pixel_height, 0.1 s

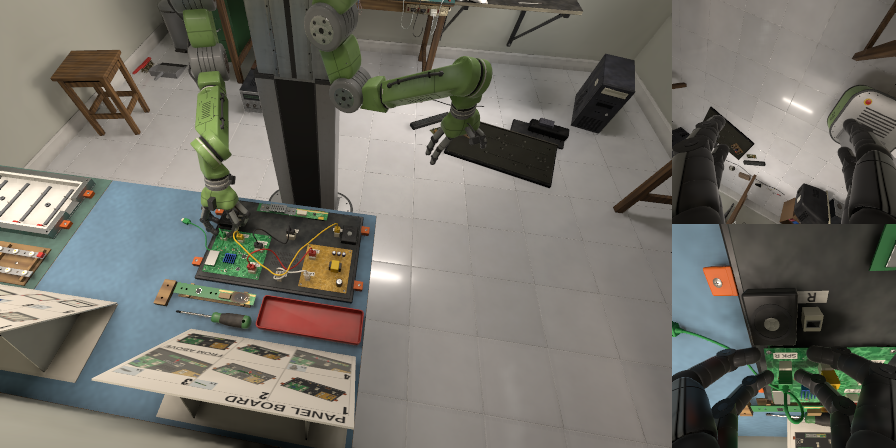R -316 783 497, -8 95 -31, 99 3 -16, 44, tips 18 -30 130, 18 30 131, -18 19 146, -18 -20 145. L 356 649 697, 23 96 14, -95 25 -20, 126, tips 18 74 147, 18 -74 147, -18 -74 147, -18 74 147. Base. Camera 825, 1 83 55, 100 -1 0

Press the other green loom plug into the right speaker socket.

R224227046500500500499t500500500i500499499m500500500r500500501 L455147175 B500500500
